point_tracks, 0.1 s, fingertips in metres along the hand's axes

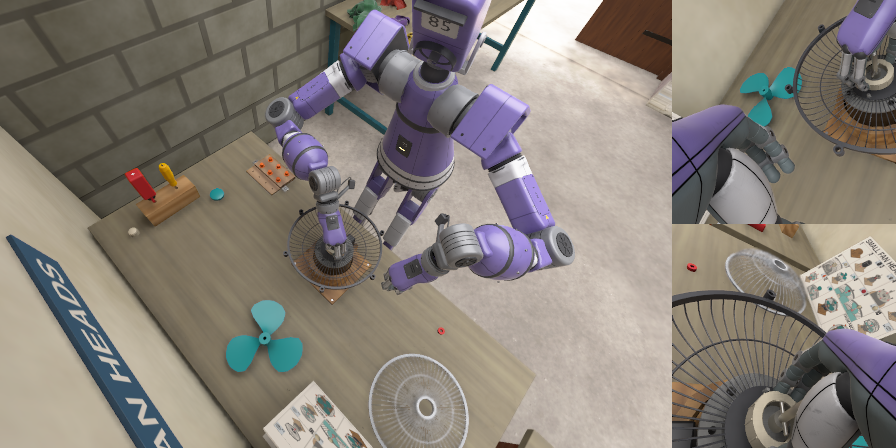R -3 65 983, -8 50 86, 28 84 -46, 46, tips 14 16 124, 24 76 126, 6 76 125, -10 43 56. L 174 144 809, 17 44 88, 96 -26 -6, 46, tips 15 -16 124, 24 -77 126, 6 -77 126, -10 -40 66. Base. Camera 1040, 8 -50 -86
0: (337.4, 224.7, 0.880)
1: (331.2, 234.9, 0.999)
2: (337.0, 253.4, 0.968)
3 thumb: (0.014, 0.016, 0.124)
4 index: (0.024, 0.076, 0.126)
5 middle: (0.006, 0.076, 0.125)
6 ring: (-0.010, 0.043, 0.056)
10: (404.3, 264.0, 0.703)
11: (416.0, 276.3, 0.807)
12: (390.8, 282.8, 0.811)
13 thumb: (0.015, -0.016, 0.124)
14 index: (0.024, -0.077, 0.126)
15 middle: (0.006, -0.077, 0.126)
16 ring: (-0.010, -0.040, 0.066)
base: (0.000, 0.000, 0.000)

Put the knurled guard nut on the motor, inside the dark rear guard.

0: (337.4, 224.5, 0.880)
1: (335.7, 236.7, 0.997)
2: (332.5, 251.1, 0.971)
3 thumb: (0.017, 0.040, 0.119)
4 index: (0.023, 0.063, 0.123)
5 middle: (0.006, 0.063, 0.122)
6 ring: (-0.010, 0.042, 0.056)
10: (404.2, 263.9, 0.703)
11: (416.1, 276.2, 0.807)
12: (390.7, 282.7, 0.810)
16 ring: (-0.010, -0.040, 0.065)
